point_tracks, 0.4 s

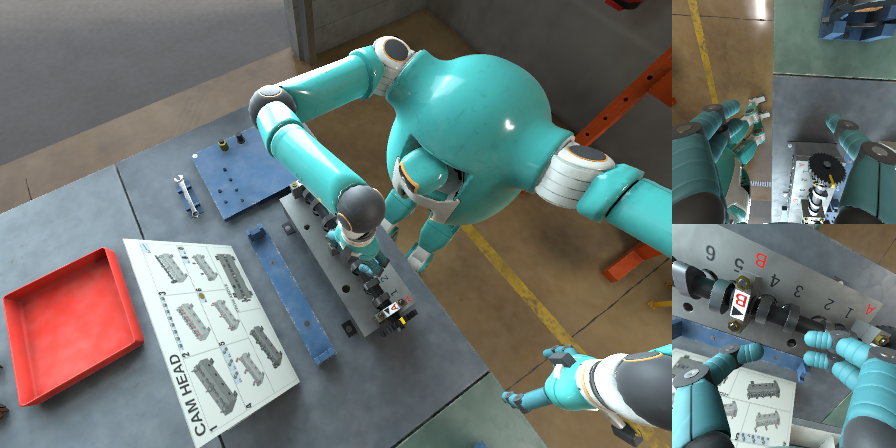R 40 75 668, 1 41 91, 83 50 -24, 40, tips 0 -29 130, 12 28 131, -12 28 131. L 344 269 527, 2 41 91, -85 49 -20, 95, tips 0 57 145, 12 -56 146, -12 -55 147. Base. Camera 822, -1 -41 -91
0: (356.2, 236.9, 0.559)
1: (341.9, 250.1, 0.675)
2: (364.8, 264.3, 0.661)
3: (0.000, -0.029, 0.130)
4: (0.012, 0.028, 0.131)
5: (-0.012, 0.028, 0.131)
10: (582.3, 382.1, 0.418)
11: (508.2, 397.3, 0.516)
12: (555.7, 358.3, 0.539)
13: (0.000, 0.057, 0.145)
14: (0.012, -0.056, 0.146)
15: (-0.012, -0.055, 0.147)
base: (0.000, 0.000, 0.000)

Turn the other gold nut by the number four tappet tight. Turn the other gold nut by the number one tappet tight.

0: (378.4, 251.7, 0.546)
1: (367.7, 257.4, 0.667)
2: (375.7, 283.5, 0.642)
3: (0.000, -0.029, 0.129)
10: (582.8, 382.1, 0.417)
11: (508.3, 397.4, 0.515)
12: (556.0, 358.2, 0.538)
15: (-0.012, -0.056, 0.147)
